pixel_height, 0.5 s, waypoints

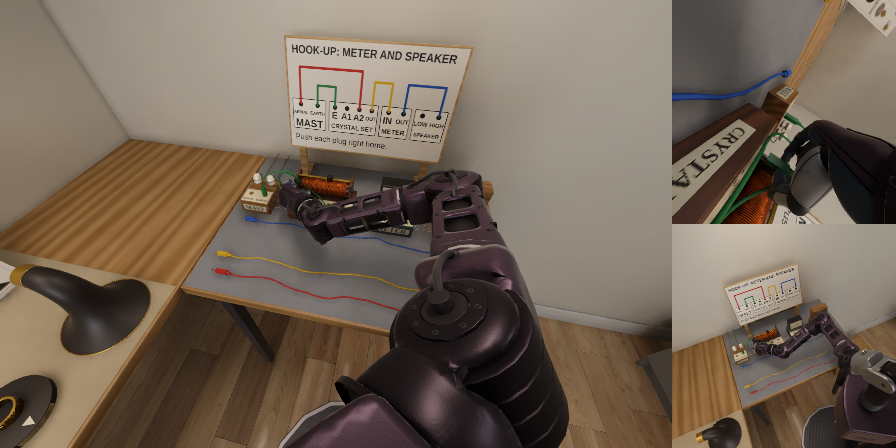R -106 480 547, 13 26 96, -99 2 13, 4, tips 16 26 90, 16 46 91, 6 38 52, -8 36 47, -18 35 43. Base. Head -46 49. Camera 557, 0 75 66, 100 0 0

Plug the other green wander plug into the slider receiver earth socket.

R298189074500500502496t501515491i503486490m500499501r500499500l500500500 B500500500
